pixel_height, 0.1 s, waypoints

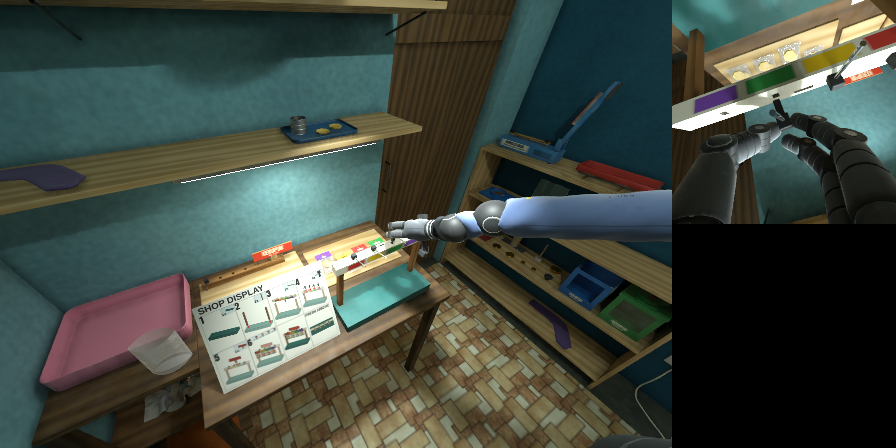R 216 581 706, -39 61 69, -92 -31 -24, 5, tips 0 -15 176, 15 17 179, -15 8 176. Base. Head -11 37. Camera 911, 0 61 79, 100 1 0

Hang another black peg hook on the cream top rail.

R395231327501500501495t500505498i500489496m500499500 B500500500 E501501
